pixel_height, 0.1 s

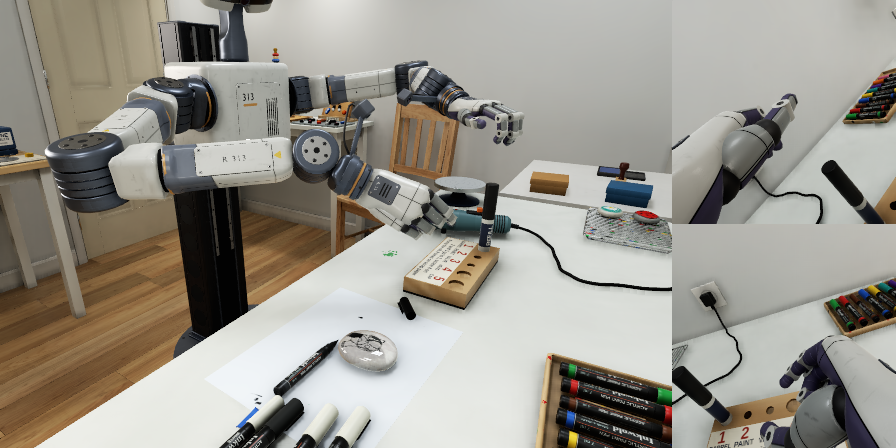R 164 225 641, 66 58 48, 59 0 -81, 24, tips 15 20 124, 15 74 125, 7 44 74, -10 40 66, -21 39 59. L 289 148 775, 24 84 -49, -37 54 75, 0, tips 64 -96 80, 23 -80 105, 5 -84 111, -13 -78 106, -32 -68 91. Base. Camera 350, 0 35 94, 100 0 0

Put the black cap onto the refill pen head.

done
